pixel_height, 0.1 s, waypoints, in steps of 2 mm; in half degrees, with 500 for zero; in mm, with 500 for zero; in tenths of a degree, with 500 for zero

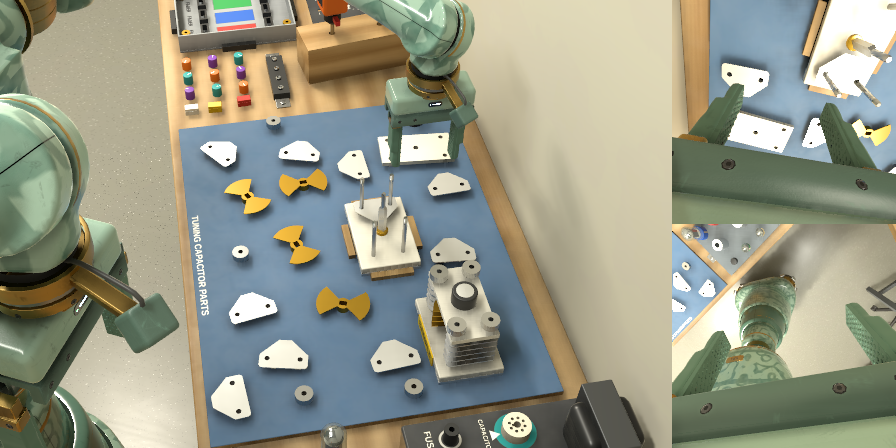R -178 556 362, 0 100 0, -30 0 -95, 110. L 123 893 969, -1 100 0, -98 -1 -20, 73. Base. Camera 1864, 0 73 68, 100 0 0

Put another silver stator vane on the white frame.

R080388654500500500500 L449165462501503500500 B500500500
